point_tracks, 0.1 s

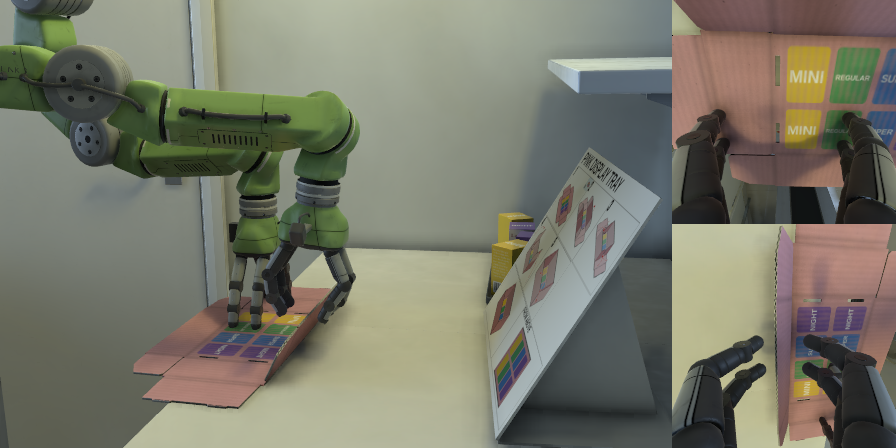R -42 115 1082, -11 97 24, -97 -16 20, 44, tips 19 -30 146, 18 30 147, -18 30 147, -18 -30 146. L -120 131 1252, 1 98 21, -26 21 -94, 126, tips 19 73 147, 18 -73 147, -18 -74 147, -18 74 147. Base. Camera 405, -2 -98 -21
0: (313.6, 222.0, 1.054)
1: (327.0, 308.9, 1.076)
2: (283.4, 300.9, 1.089)
3: (0.019, -0.030, 0.146)
4: (0.018, 0.030, 0.147)
5: (-0.018, 0.030, 0.147)
6: (-0.018, -0.030, 0.146)
10: (258.2, 231.8, 1.226)
11: (243.7, 318.8, 1.183)
12: (275.7, 290.9, 1.320)
13: (0.019, 0.073, 0.147)
14: (0.018, -0.073, 0.147)
15: (-0.018, -0.074, 0.147)
16: (-0.018, 0.074, 0.147)
base: (0.000, 0.000, 0.000)

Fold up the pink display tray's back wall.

0: (296.6, 207.1, 1.054)
1: (314.7, 293.9, 1.074)
2: (271.3, 288.0, 1.089)
10: (257.9, 227.5, 1.224)
11: (243.9, 314.1, 1.183)
12: (274.5, 287.3, 1.317)
13: (0.019, 0.069, 0.148)
14: (0.018, -0.070, 0.148)
15: (-0.018, -0.073, 0.147)
16: (-0.018, 0.073, 0.148)
